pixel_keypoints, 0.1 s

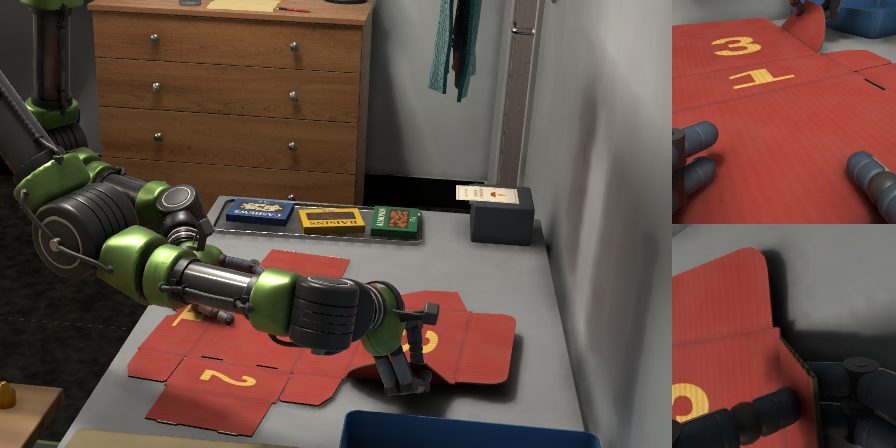R 115 193 1276, 52 64 57, -19 73 -65, 0, tips 0 1 125, 12 16 130, -12 14 130. L -137 122 1488, 75 51 -42, -64 37 -68, 78, tips 0 47 146, 12 -47 147, -12 -48 146. Camera 1486, 3 -92 -38

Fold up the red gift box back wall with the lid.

R530604503580674499579692498t500505496i500490495m500494496 L357562502387648503433605505t500505500i500500500m500502500
